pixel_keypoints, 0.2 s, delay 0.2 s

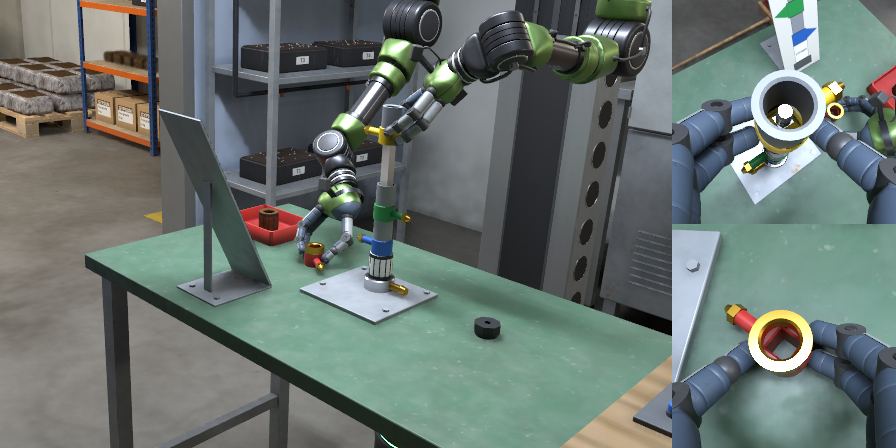R -39 55 1515, -41 85 -32, -84 -22 50, 33, tips 0 -26 146, 12 25 147, -12 24 147. L 99 -160 1316, -72 68 14, -12 -33 94, 32, tips 0 25 145, 12 -24 146, -12 -24 146. Base. Camera 563, 5 -95 -32

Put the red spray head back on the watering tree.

R503464499487543502471537496t500513495i500491496m500490496 L604343516551411511555419522t500491498i500508498m500507498 B500500500
